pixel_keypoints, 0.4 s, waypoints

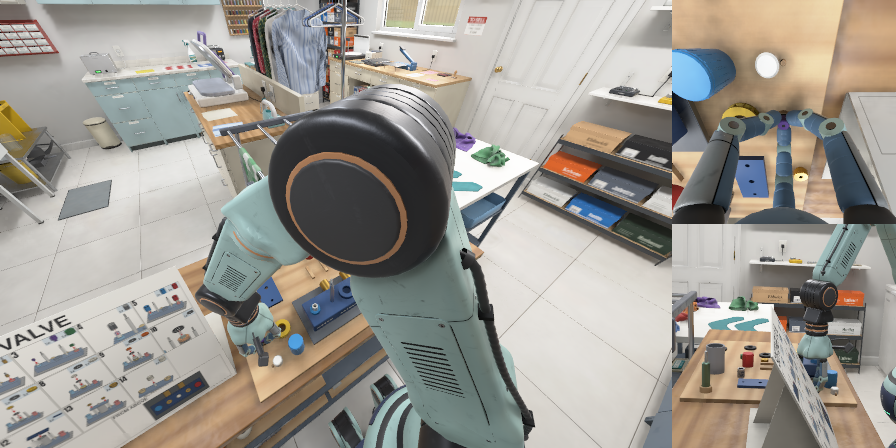R -187 291 564, 0 72 70, -100 4 -3, 8, tips 0 -12 146, 10 6 146, -11 6 147. Base. Camera 634, 0 -72 -69

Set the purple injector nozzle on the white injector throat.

R415634483432664486424665486t500510495i487492492m514492491 B500500500
